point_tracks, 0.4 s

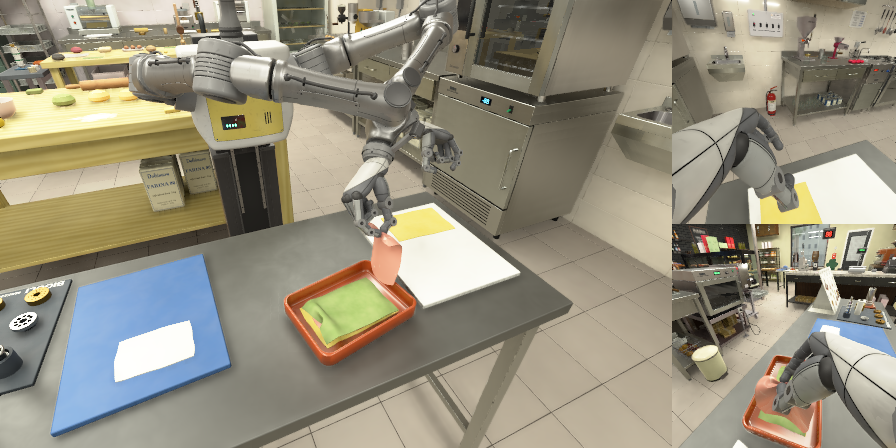R 86 19 654, 33 94 7, -83 32 -45, 0, tips 18 43 123, 19 59 125, 7 48 68, -11 47 60. L 281 -138 892, 21 98 0, -94 20 -28, 24, tips 15 -23 122, 17 -79 123, 7 -47 81, -11 -43 71. Base. Camera 550, -1 -82 -57
0: (359.6, 173.0, 0.646)
1: (384.1, 231.0, 0.659)
2: (376.0, 234.5, 0.650)
3: (0.018, 0.043, 0.123)
4: (0.019, 0.059, 0.125)
5: (0.007, 0.048, 0.068)
6: (-0.011, 0.047, 0.060)
10: (433.4, 125.2, 0.892)
11: (435.8, 171.5, 0.886)
12: (450.1, 168.9, 0.898)
13: (0.015, -0.023, 0.122)
14: (0.017, -0.079, 0.123)
15: (0.007, -0.047, 0.081)
16: (-0.011, -0.043, 0.071)
base: (0.000, 0.000, 0.000)

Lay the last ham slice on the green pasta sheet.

0: (357.6, 198.0, 0.661)
1: (382.6, 253.8, 0.673)
2: (374.9, 257.7, 0.664)
3: (0.019, 0.052, 0.120)
4: (0.021, 0.050, 0.121)
10: (433.3, 125.2, 0.892)
11: (435.7, 171.5, 0.885)
12: (450.0, 169.0, 0.898)
13: (0.015, -0.022, 0.122)
14: (0.016, -0.080, 0.123)
